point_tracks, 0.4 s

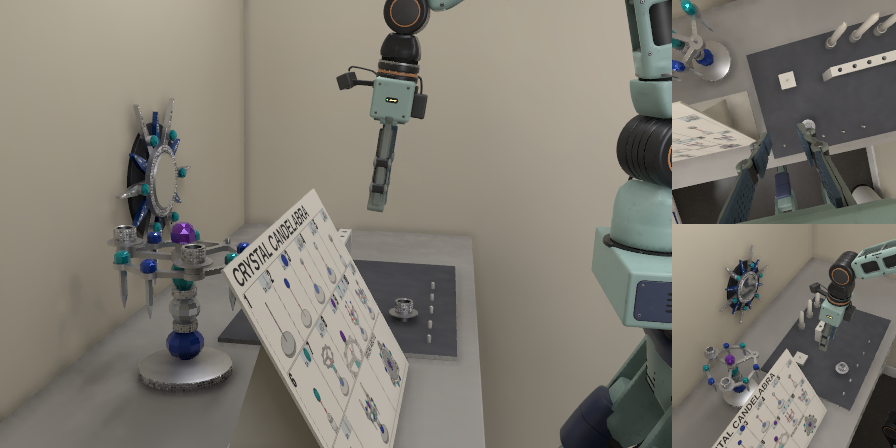R 68 -48 1194, -14 96 25, 14 -23 96, 45. Base. Camera 1268, 2 -97 -23
0: (389.5, 117.8, 1.164)
1: (375.9, 197.0, 1.162)
2: (379.3, 189.2, 1.225)
base: (0.000, 0.000, 0.000)

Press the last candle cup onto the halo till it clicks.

0: (405.4, 168.4, 1.216)
1: (392.2, 244.2, 1.215)
2: (398.0, 234.6, 1.277)
